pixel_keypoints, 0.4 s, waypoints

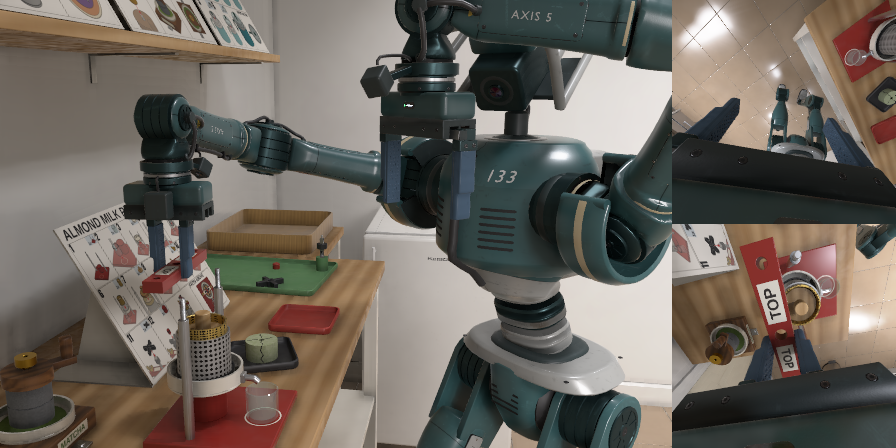R -228 62 891, 1 98 20, 99 2 -13, 28. L 100 -28 729, 0 98 21, -53 -18 83, 110. Base. Camera 491, 0 -98 -21

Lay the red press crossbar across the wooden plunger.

R340439499331565500359566501 L589302500 B500500500
